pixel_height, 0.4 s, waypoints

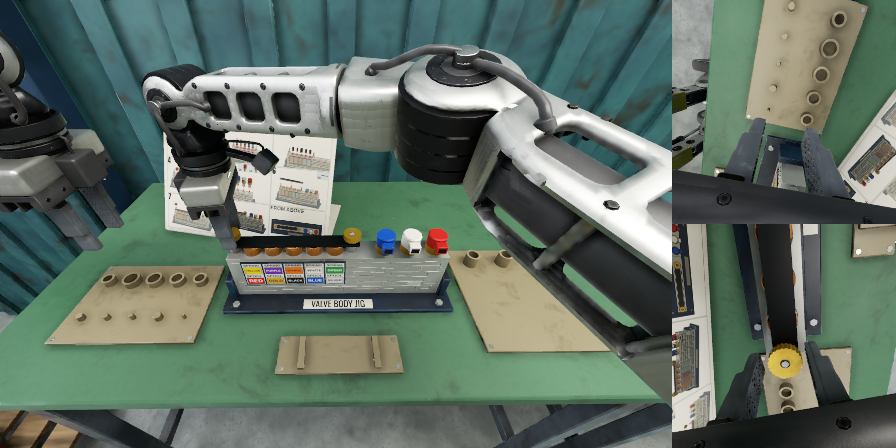R -176 289 324, 0 100 0, 15 0 -99, 40. L -325 237 270, -1 100 0, -2 0 100, 36. Base. Head -8 40. Camera 441, 0 64 77, 100 0 0

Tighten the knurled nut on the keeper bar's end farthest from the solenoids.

R230232151499403499500 L101229203500500500500 B499500500
